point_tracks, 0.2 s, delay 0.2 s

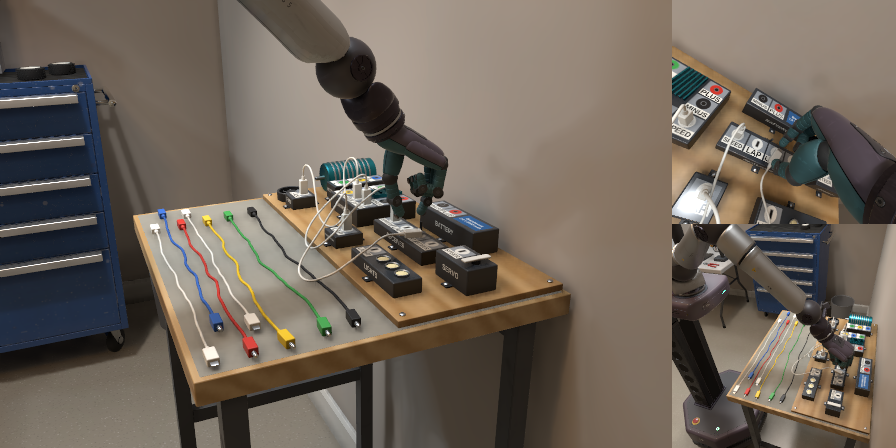R 109 -24 924, -3 92 40, 94 -11 31, 10, tips 14 29 124, 15 65 126, 7 43 74, -10 40 66, -21 40 59. Base. Camera 1190, -2 -94 -34
0: (415.9, 126.2, 0.876)
1: (400.1, 207.4, 0.919)
2: (418.7, 205.3, 0.928)
3: (0.014, 0.029, 0.124)
4: (0.015, 0.065, 0.126)
5: (0.007, 0.043, 0.074)
6: (-0.010, 0.040, 0.066)
7: (-0.021, 0.040, 0.059)
base: (0.000, 0.000, 0.000)

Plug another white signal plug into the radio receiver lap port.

0: (404.1, 122.5, 0.892)
1: (400.2, 206.9, 0.913)
2: (415.0, 203.3, 0.929)
6: (-0.010, 0.040, 0.065)
7: (-0.021, 0.039, 0.060)
